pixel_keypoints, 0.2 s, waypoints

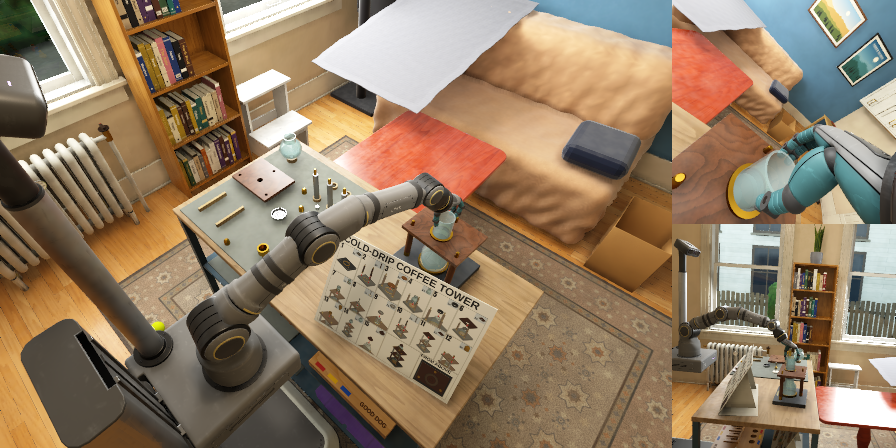R 308 -18 1106, 8 63 77, 84 -46 30, 48, tips 13 5 104, 18 65 105, 3 66 105. Base. Camera 1063, -1 -66 -75

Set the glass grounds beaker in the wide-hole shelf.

R614445499598498499618480501t500496500i500502500m500504500 B501500500
